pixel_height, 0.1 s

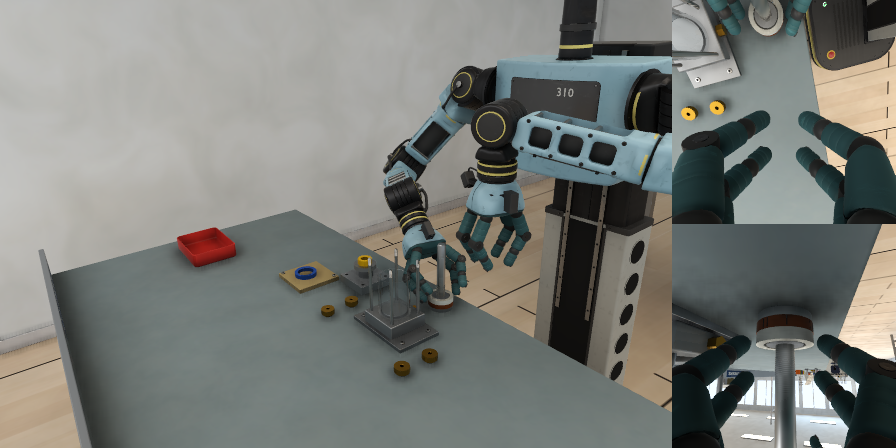R 175 488 856, 24 62 -75, 95 0 30, 56, tips 18 -36 131, 19 36 131, -19 36 131, -19 -36 131. L 236 373 754, 0 100 0, 95 0 30, 23, tips 18 20 131, 19 -19 131, -19 -19 131, -19 19 131. Base. Camera 530, -2 37 93, 100 6 0

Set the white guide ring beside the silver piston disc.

R441288042500500500495t500505500i500495500m500495500r500505500 L491255157500500500501t500500500i500500500m500500500r500500500 B500500500
